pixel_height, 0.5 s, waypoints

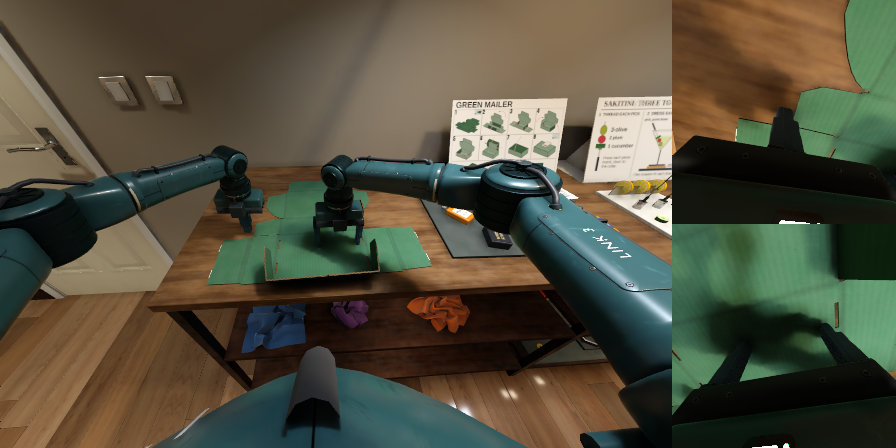R 6 442 432, 0 100 0, 100 0 9, 96. L -256 436 480, -8 100 5, 99 7 10, 0. Base. Camera 457, 0 66 75, 100 0 0

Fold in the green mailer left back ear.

R337244000499500500499 L250229009500500500501 B500500500
